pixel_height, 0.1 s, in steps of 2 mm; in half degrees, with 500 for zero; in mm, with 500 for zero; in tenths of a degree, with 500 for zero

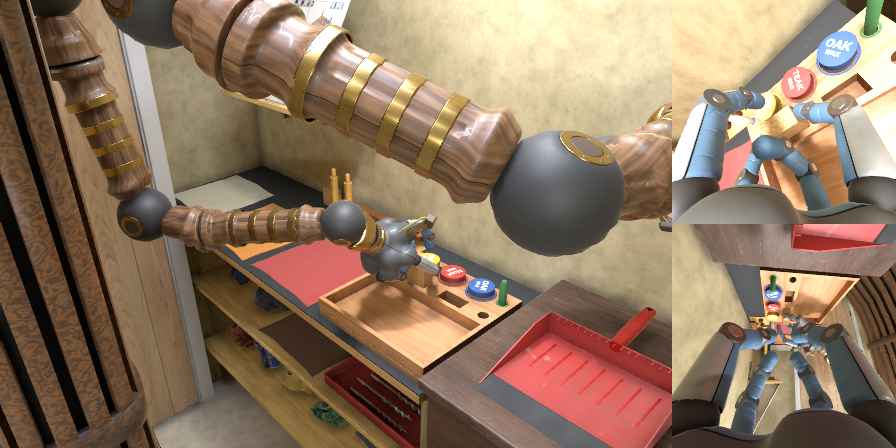R 353 443 858, -46 76 46, -88 -46 -12, 35, tips 0 -28 179, 28 0 179, 0 27 179, -27 0 179. L 147 643 1040, 56 66 51, 70 -4 -72, 55, tips 0 31 177, 50 0 179, -2 -43 187, 26 0 114. Base. Camera 1531, -2 46 89, 100 5 0

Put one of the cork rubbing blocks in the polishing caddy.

R553215544500500500499t500500499i500500499m500499500r500500499 L417267441499500500485t500493497i500500500m500513497r500500500 B500500500
